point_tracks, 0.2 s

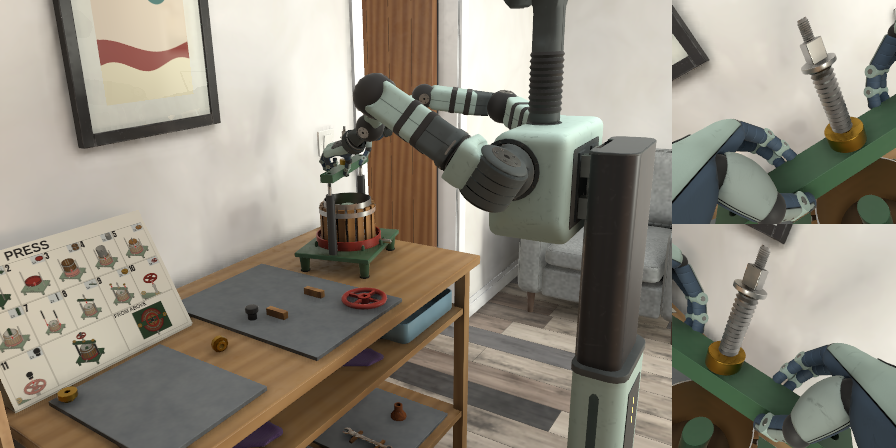R 53 -186 1776, -29 96 -4, -91 -26 31, 31, tips 12 19 105, 19 63 105, 4 61 105, -8 37 47. L 3 -149 1671, 2 71 70, 92 26 -29, 31, tips 12 -16 104, 20 -60 105, 5 -59 105, -9 -36 46. Base. Camera 643, -5 -95 -30
0: (364.8, 120.2, 1.781)
1: (361.1, 161.3, 1.768)
2: (345.1, 157.3, 1.784)
3: (0.012, 0.019, 0.105)
4: (0.019, 0.063, 0.105)
5: (0.004, 0.061, 0.105)
6: (-0.008, 0.037, 0.047)
10: (335.3, 133.3, 1.587)
11: (344.7, 171.0, 1.664)
12: (327.7, 166.6, 1.679)
13: (0.012, -0.016, 0.104)
14: (0.020, -0.060, 0.105)
15: (0.005, -0.059, 0.105)
16: (-0.009, -0.036, 0.046)
base: (0.000, 0.000, 0.000)

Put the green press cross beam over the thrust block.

0: (364.7, 120.0, 1.777)
1: (358.8, 160.6, 1.767)
2: (347.4, 157.8, 1.778)
3: (0.016, 0.050, 0.093)
4: (0.019, 0.047, 0.101)
5: (0.004, 0.047, 0.100)
10: (335.3, 132.4, 1.585)
11: (342.1, 169.6, 1.664)
12: (330.1, 166.4, 1.675)
13: (0.018, -0.048, 0.093)
14: (0.018, -0.045, 0.101)
15: (0.005, -0.044, 0.099)
